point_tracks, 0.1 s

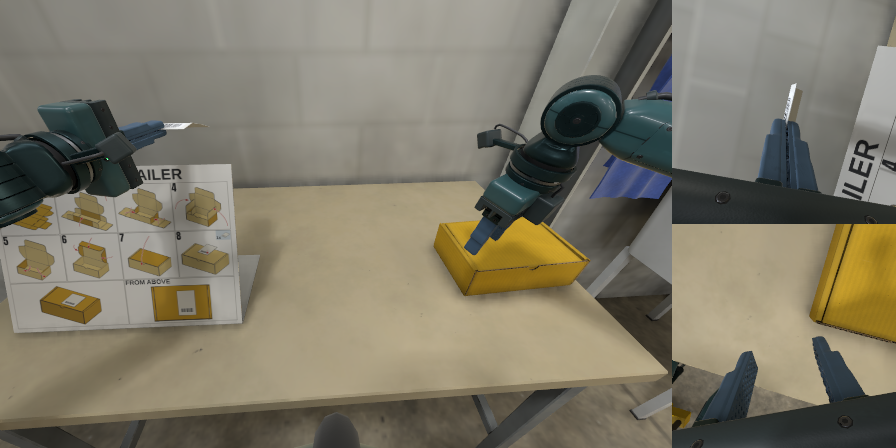R 242 24 437, -10 70 71, 82 -34 45, 52. L -283 -147 418, 22 -55 80, 2 83 56, 0. Base. Head 0 37. Camera 468, 0 -80 -60
0: (528.9, 177.3, 0.352)
1: (470.8, 246.1, 0.421)
2: (496.0, 229.9, 0.453)
10: (76.9, 155.5, 0.322)
11: (155.8, 135.1, 0.424)
12: (150.7, 121.8, 0.412)
base: (0.000, 0.000, 0.000)
head: (0.002, 0.647)

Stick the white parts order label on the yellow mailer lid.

0: (528.6, 177.3, 0.352)
1: (470.6, 246.1, 0.421)
2: (495.8, 229.9, 0.453)
10: (76.8, 155.6, 0.322)
11: (155.7, 135.2, 0.424)
12: (150.6, 122.0, 0.413)
base: (0.003, -0.036, 0.010)
